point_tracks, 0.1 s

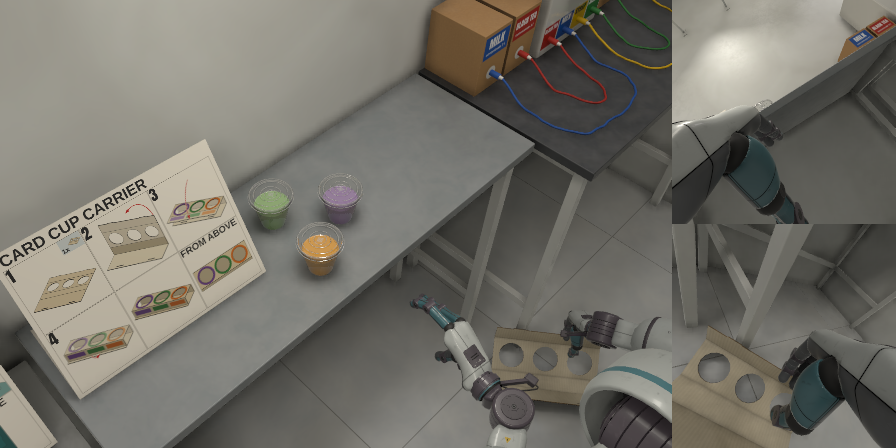R 699 358 2046, -2 72 69, 14 -68 72, 38, tips 22 29 153, 30 87 154, 6 87 154. L 209 230 1501, -50 -12 85, 33 89 32, 119, tips 22 14 152, 30 -130 153, 6 -131 154. Base. Camera 1982, 0 -65 -76
0: (580.7, 317.9, 1.963)
1: (570.9, 351.1, 2.025)
2: (568.9, 335.5, 2.066)
3: (0.022, 0.029, 0.153)
4: (0.030, 0.087, 0.154)
5: (0.006, 0.087, 0.154)
10: (467.8, 343.5, 1.398)
11: (439.8, 354.8, 1.523)
12: (421.8, 301.3, 1.478)
13: (0.022, 0.014, 0.152)
14: (0.030, -0.130, 0.153)
15: (0.006, -0.131, 0.154)
base: (0.000, 0.000, 0.000)

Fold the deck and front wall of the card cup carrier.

0: (576.5, 313.3, 1.988)
1: (567.0, 346.2, 2.051)
2: (565.0, 330.9, 2.092)
10: (467.8, 343.6, 1.399)
11: (439.8, 354.8, 1.524)
12: (421.8, 301.4, 1.479)
14: (0.030, -0.130, 0.154)
15: (0.006, -0.131, 0.155)
